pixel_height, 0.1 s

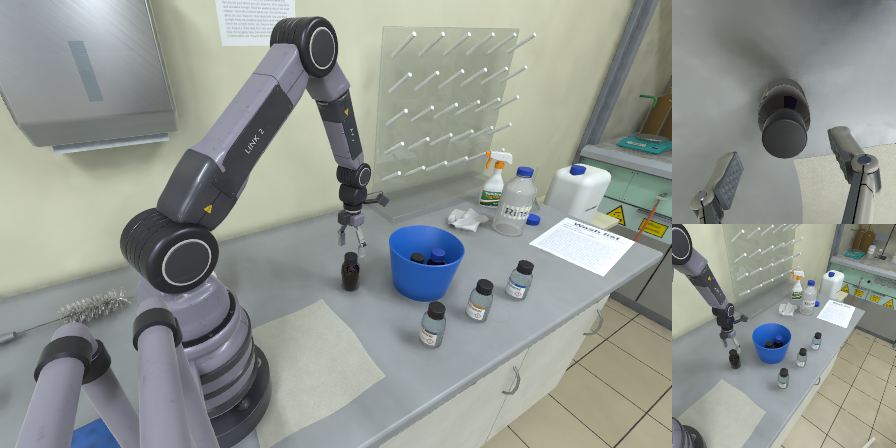R 39 461 668, 0 100 -1, 64 0 -76, 62. Camera 591, 0 51 86, 100 0 0

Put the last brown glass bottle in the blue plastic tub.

R350253109
